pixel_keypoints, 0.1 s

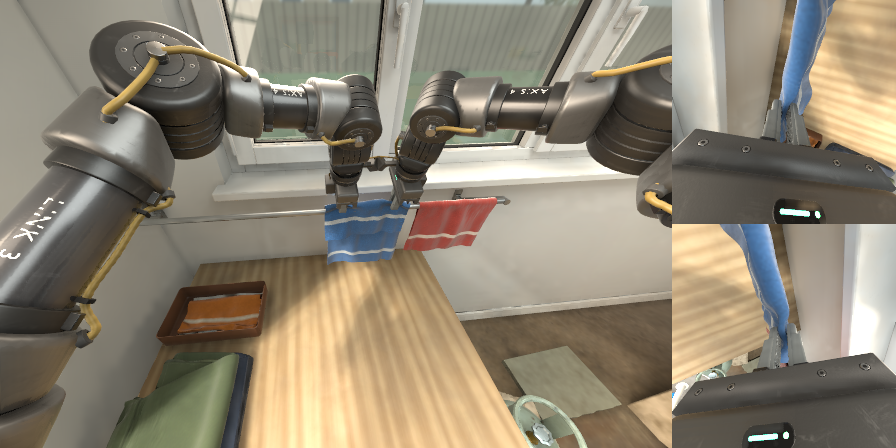R 160 -58 617, -4 49 87, -9 -87 48, 11. L 17 -49 606, -3 48 87, 10 87 -48, 9. Base. Head 3 39. Camera 744, 0 -78 -63

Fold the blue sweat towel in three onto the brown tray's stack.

R572419489558470494557460488 L508424488506474493505465487 B500500500
